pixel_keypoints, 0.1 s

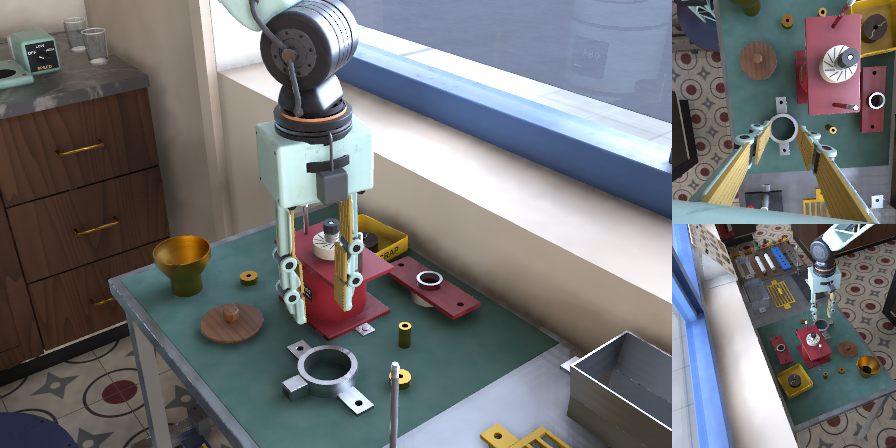R -21 95 950, 2 86 51, 91 -22 34, 53. Base. Camera 677, -2 -87 -49

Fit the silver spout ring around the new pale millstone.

R479546507448682493515640517 B500500500
